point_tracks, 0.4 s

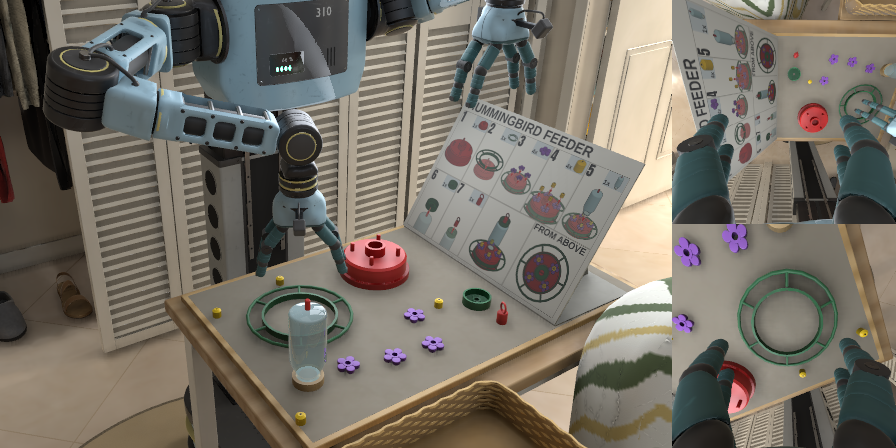R -57 61 1154, 0 86 52, -100 3 -5, 112, tips 19 -66 131, 19 66 131, -19 66 131, -19 -66 131. L 254 -216 1136, -1 88 47, -83 25 -50, 112, tips 19 66 131, 19 -66 131, -19 -66 131, -19 66 131. Base. Camera 711, 1 -89 -46
0: (298.0, 196.2, 1.092)
1: (340.5, 258.9, 1.157)
2: (260.0, 261.9, 1.151)
3: (0.019, -0.066, 0.131)
4: (0.019, 0.066, 0.131)
5: (-0.019, 0.066, 0.131)
6: (-0.019, -0.066, 0.131)
10: (502.4, 12.7, 1.080)
11: (462.7, 95.4, 1.103)
12: (521.7, 82.9, 1.169)
13: (0.019, 0.066, 0.131)
14: (0.019, -0.066, 0.131)
15: (-0.019, -0.066, 0.131)
16: (-0.019, 0.066, 0.131)
base: (0.000, 0.000, 0.000)

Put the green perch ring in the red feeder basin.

0: (297.3, 196.9, 1.090)
1: (338.9, 262.6, 1.150)
2: (257.8, 264.5, 1.142)
10: (502.3, 12.7, 1.080)
11: (462.6, 95.4, 1.103)
12: (521.7, 82.9, 1.169)
